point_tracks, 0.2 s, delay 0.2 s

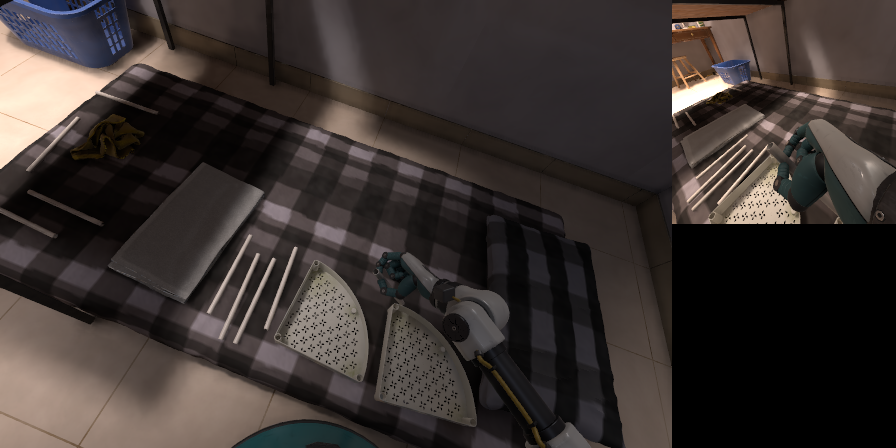R 89 121 685, -80 31 52, -3 -87 49, 1, tips 18 36 105, 19 58 107, 6 45 63, -9 42 57, -20 38 54. Base. Head -16 31. Camera 1019, 14 -50 -85
0: (426.7, 264.4, 0.622)
1: (375.6, 282.2, 0.680)
2: (374.8, 273.3, 0.690)
3: (0.018, 0.036, 0.105)
4: (0.019, 0.058, 0.107)
5: (0.006, 0.045, 0.063)
6: (-0.009, 0.042, 0.057)
7: (-0.020, 0.038, 0.054)
base: (0.000, 0.000, 0.000)
head: (-0.288, 0.534)

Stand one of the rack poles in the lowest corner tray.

0: (423.3, 266.9, 0.633)
1: (373.0, 284.0, 0.689)
2: (372.2, 275.4, 0.699)
3: (0.020, 0.052, 0.096)
4: (0.022, 0.041, 0.096)
5: (0.006, 0.044, 0.063)
6: (-0.010, 0.041, 0.057)
7: (-0.020, 0.039, 0.054)
